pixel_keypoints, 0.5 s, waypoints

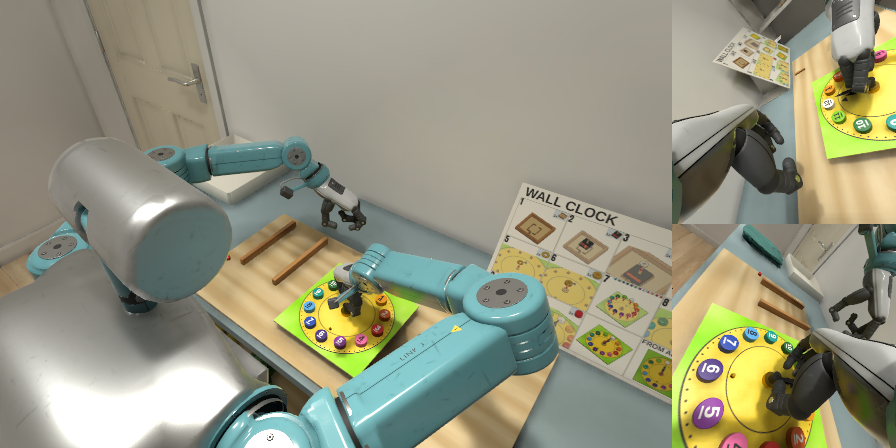R 26 174 954, 4 78 62, -36 -57 74, 12, tips 17 28 107, 18 66 108, 7 43 74. L 18 14 1067, 5 78 62, -97 -11 21, 15, tips 17 -26 106, 17 -68 108, 6 -43 74. Base. Camera 801, -4 -78 -62

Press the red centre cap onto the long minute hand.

R543560419544632424539615427t499499500i500500500m500500499 L457452523456512519468511524t500499500i500503500m500499500
